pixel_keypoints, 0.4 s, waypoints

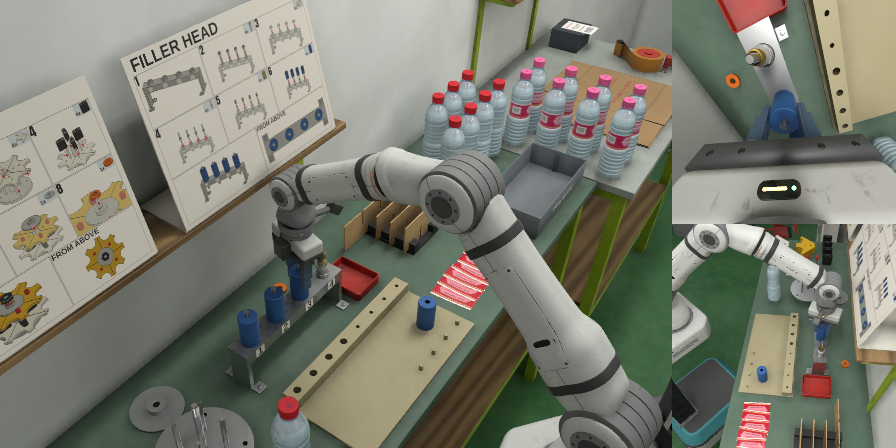R -74 107 1362, 1 78 63, 60 50 -63, 37. Base. Camera 1084, -1 -78 -63

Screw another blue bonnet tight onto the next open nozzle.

R460511499465573492461583507 B500500500
